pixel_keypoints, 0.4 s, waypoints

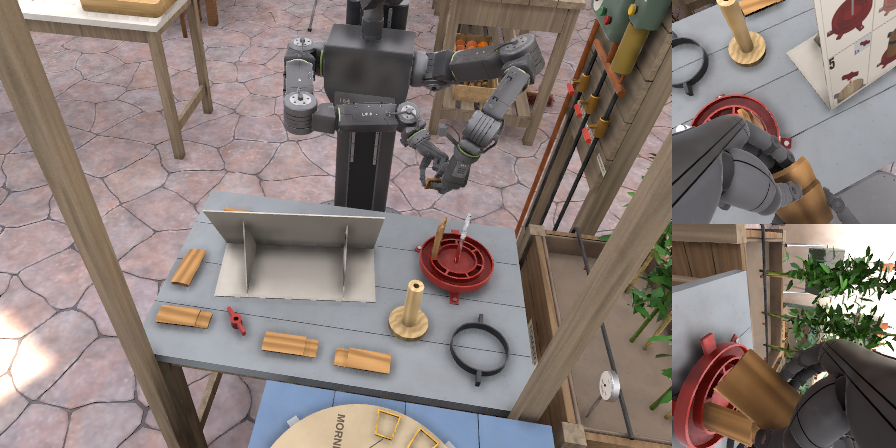R 271 -111 1423, -11 99 -13, 99 11 -7, 42, tips 13 13 104, 20 67 105, 5 67 105, -8 35 47, -18 35 43. L 266 -116 1360, -28 7 96, 13 -99 11, 3, tips 13 -32 104, 21 -48 105, 6 -48 105, -8 -34 50, -18 -33 45. Base. Camera 1837, 3 -72 -69

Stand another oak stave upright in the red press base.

R600376500584436501610440500t500498500i500501501m500502500r500500500l500500500 L622422500600429500599437500t502482493i497509497m499507497r500499498l500499498 B500500500
